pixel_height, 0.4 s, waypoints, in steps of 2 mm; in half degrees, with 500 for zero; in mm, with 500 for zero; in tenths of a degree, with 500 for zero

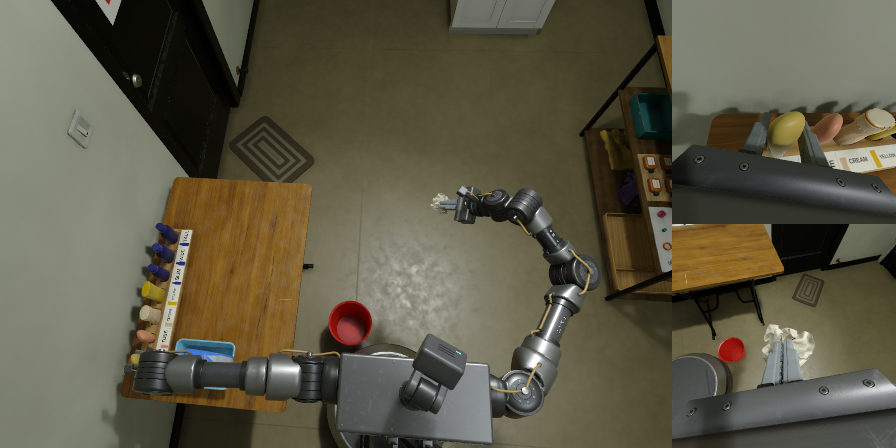R 286 1327 589, -62 71 34, 25 -24 94, 2. L -779 1531 120, -78 56 27, 33 0 94, 37. Base. Camera 2344, -5 93 37, 100 5 0

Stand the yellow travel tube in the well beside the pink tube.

R443204508500500500499 L134357395500500500499 B500500500
